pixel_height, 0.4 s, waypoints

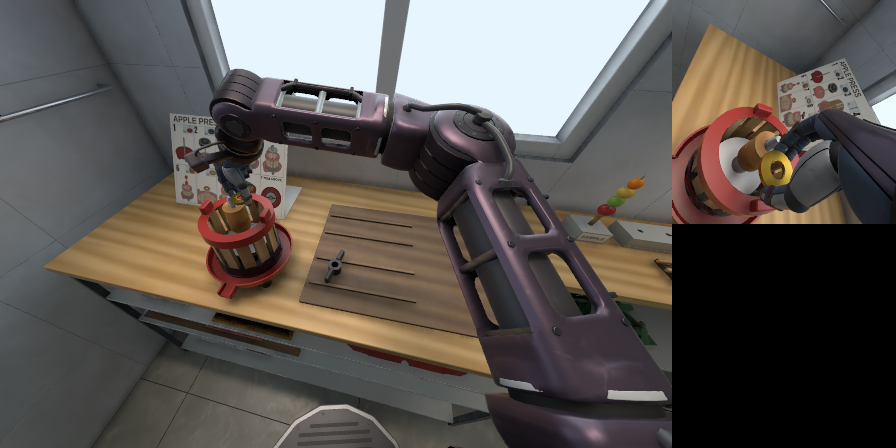R -190 272 355, 2 100 -2, -73 3 68, 34, tips 12 15 104, 20 61 105, 5 62 105, -9 36 47, -18 35 43. Base. Camera 527, 0 70 71, 100 0 0

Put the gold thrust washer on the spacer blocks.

R225188250501500500485t502510498i499494499m500496498r500500500l500500500 B500500500
